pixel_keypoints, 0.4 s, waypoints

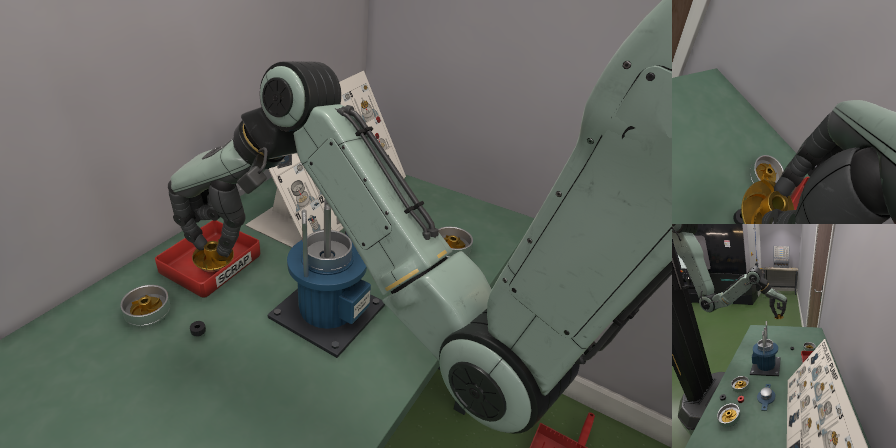R -172 25 693, -5 80 59, -94 -24 25, 6, tips 19 39 149, 21 74 149, 8 54 75, -14 52 67. Camera 678, 1 -82 -58

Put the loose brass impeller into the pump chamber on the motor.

R467315571473432564462426565t503523492i503480492m500500500r500500500
